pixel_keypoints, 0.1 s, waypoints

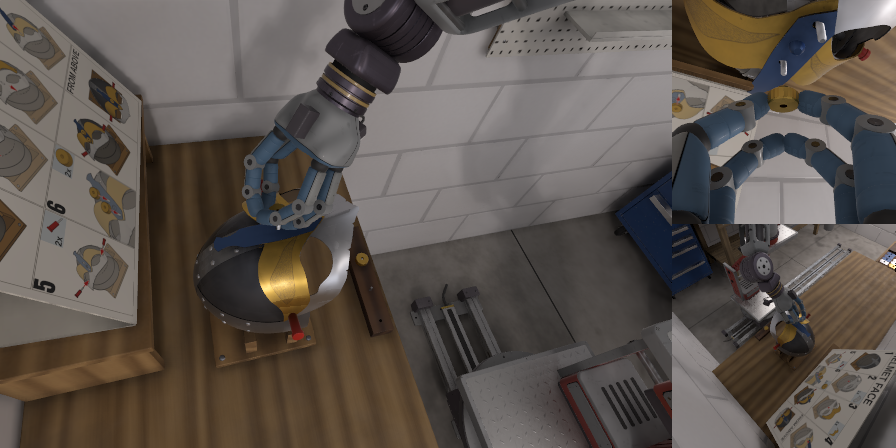R -78 -16 477, -54 76 36, 71 64 -29, 18, tips 18 -17 146, 18 17 146, -18 5 142, -18 -6 142. Base. Camera 702, 15 -53 -83

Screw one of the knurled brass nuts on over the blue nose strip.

R487353502428470498441489506t500517493i500476489m500487494r500513494
